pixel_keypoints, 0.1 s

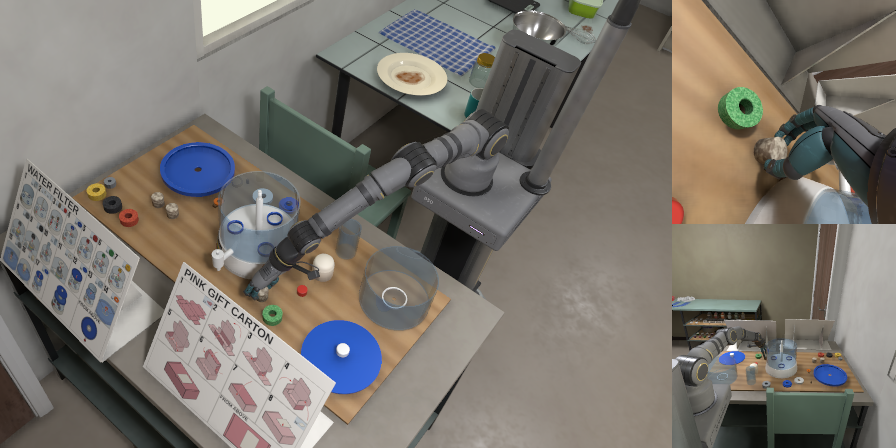R -190 170 1522, -20 45 87, -81 43 -40, 30, tips 13 16 104, 20 58 106, 5 59 105. Base. Camera 1317, 11 -65 -75

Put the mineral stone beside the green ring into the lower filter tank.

R429571500431593498419602502t500499500i500501499m500498500 B500500500
